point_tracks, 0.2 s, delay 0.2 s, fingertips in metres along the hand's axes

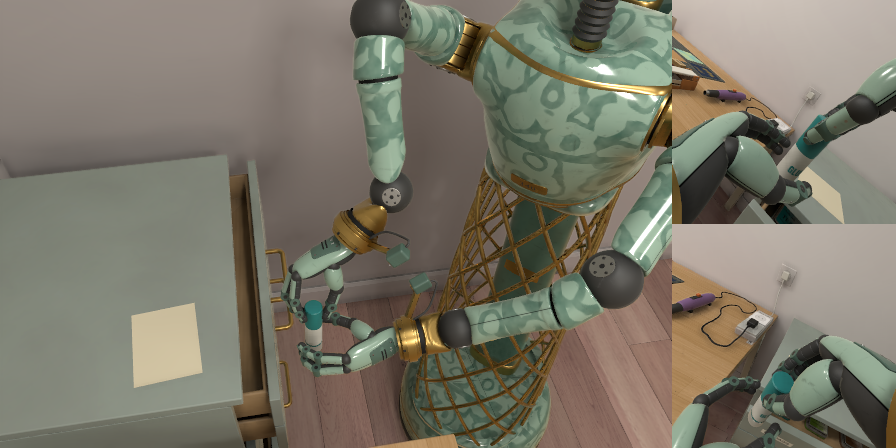R -31 122 848, -4 90 44, -99 1 -11, 18, tips 13 23 104, 18 53 106, 3 54 105. L -28 158 881, -86 -24 46, 49 -65 58, 45, tips 13 -10 104, 18 -68 105, 4 -69 105. Camera 894, -1 -67 -74
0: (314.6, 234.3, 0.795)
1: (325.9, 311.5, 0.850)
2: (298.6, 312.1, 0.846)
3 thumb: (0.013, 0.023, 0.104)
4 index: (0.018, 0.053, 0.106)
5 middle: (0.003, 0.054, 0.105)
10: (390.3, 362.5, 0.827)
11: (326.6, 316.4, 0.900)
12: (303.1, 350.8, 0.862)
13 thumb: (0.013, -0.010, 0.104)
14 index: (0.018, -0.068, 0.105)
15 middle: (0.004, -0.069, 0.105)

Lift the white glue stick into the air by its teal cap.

0: (314.8, 234.1, 0.795)
1: (320.7, 311.4, 0.849)
2: (304.1, 311.8, 0.847)
3 thumb: (0.016, 0.043, 0.098)
4 index: (0.017, 0.039, 0.101)
5 middle: (0.004, 0.048, 0.103)
10: (390.4, 362.6, 0.828)
11: (324.8, 319.6, 0.899)
12: (304.9, 348.2, 0.866)
13 thumb: (0.013, -0.015, 0.104)
14 index: (0.018, -0.063, 0.105)
15 middle: (0.004, -0.064, 0.105)
